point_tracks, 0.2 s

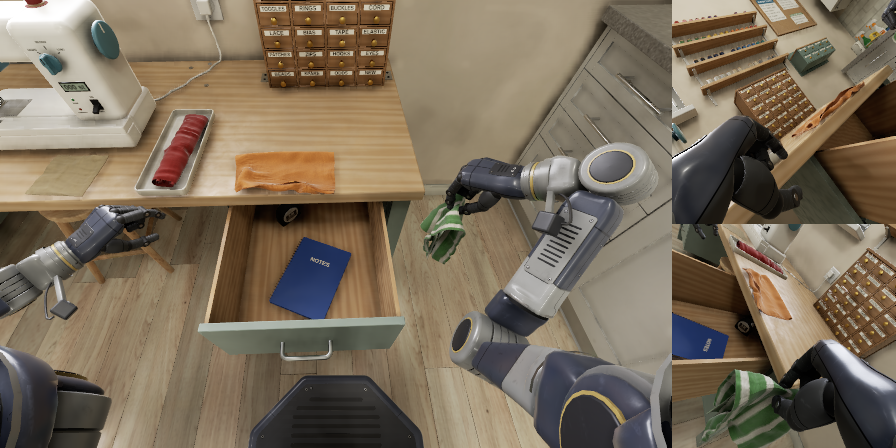R 232 -33 576, -16 45 88, -74 -64 19, 0, tips 15 39 123, 17 54 124, 7 45 62, -10 43 56, -22 42 51. L -379 6 624, 48 -8 87, -43 84 32, 22, tips 15 -21 124, 15 -73 125, 7 -44 74, -10 -40 66, -21 -39 59. Base. Head 0 55. Camera 745, 0 -57 -82
0: (493.7, 168.3, 0.471)
1: (458.9, 209.1, 0.575)
2: (450.5, 202.6, 0.578)
3: (0.015, 0.039, 0.123)
4: (0.017, 0.054, 0.124)
5: (0.007, 0.045, 0.062)
6: (-0.010, 0.043, 0.056)
7: (-0.022, 0.042, 0.051)
10: (85.1, 231.9, 0.519)
11: (152.1, 234.1, 0.630)
12: (156.9, 217.2, 0.617)
13: (0.015, -0.021, 0.124)
14: (0.015, -0.073, 0.125)
15: (0.007, -0.044, 0.074)
16: (-0.010, -0.040, 0.066)
17: (-0.021, -0.039, 0.059)
base: (0.000, 0.000, 0.000)
head: (0.001, 0.961)

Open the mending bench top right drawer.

0: (493.1, 167.8, 0.472)
1: (458.5, 208.7, 0.576)
2: (450.1, 202.2, 0.580)
3: (0.017, 0.054, 0.117)
4: (0.019, 0.039, 0.118)
7: (-0.021, 0.041, 0.051)
10: (85.9, 231.3, 0.520)
11: (152.6, 233.8, 0.632)
12: (157.5, 216.8, 0.618)
13: (0.015, -0.022, 0.124)
15: (0.007, -0.044, 0.073)
17: (-0.022, -0.039, 0.058)
